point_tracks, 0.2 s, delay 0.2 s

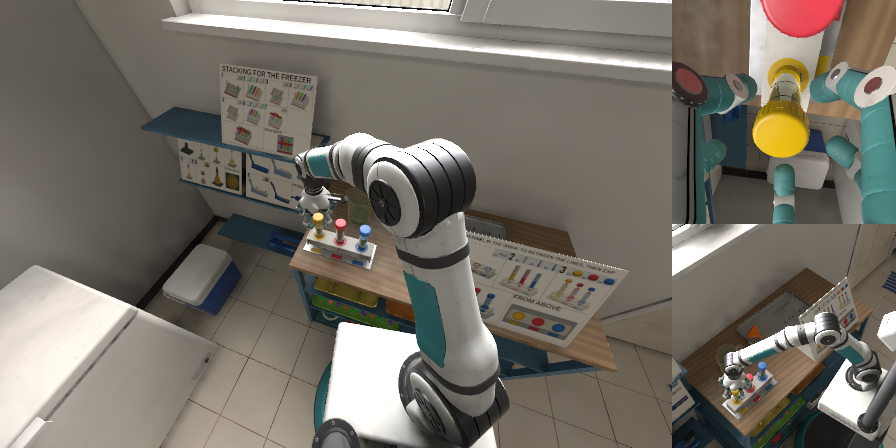R -68 -25 830, 1 57 82, -91 34 -23, 70, tips 0 -44 146, 41 -13 147, 25 35 146, -25 35 146, -54 -18 147. Base. Camera 818, 0 -61 -79
0: (313.9, 194.5, 0.731)
1: (328.0, 212.2, 0.840)
2: (305.3, 220.4, 0.820)
3: (0.000, -0.044, 0.146)
4: (0.041, -0.013, 0.147)
5: (0.025, 0.035, 0.146)
6: (-0.025, 0.035, 0.146)
7: (-0.054, -0.018, 0.147)
base: (0.000, 0.000, 0.000)

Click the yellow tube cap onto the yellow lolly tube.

0: (313.7, 192.8, 0.725)
1: (327.9, 210.9, 0.834)
2: (305.1, 219.1, 0.813)
3: (0.000, -0.043, 0.146)
4: (0.040, -0.013, 0.146)
6: (-0.025, 0.034, 0.146)
